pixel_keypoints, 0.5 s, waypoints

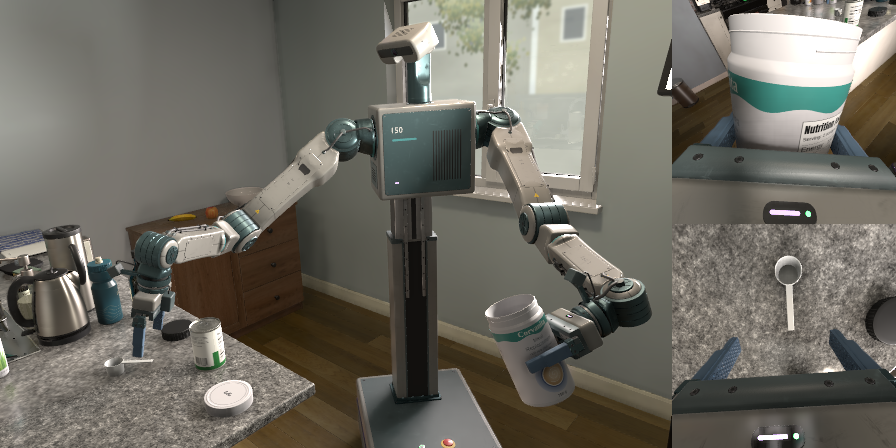R -418 252 1106, -19 94 28, 0 -28 96, 110. L 331 234 883, -89 45 -1, -3 -4 100, 94. Camera 617, -6 -96 -28

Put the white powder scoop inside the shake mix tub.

R319590511303684512324641510 L744649499674682494696709505
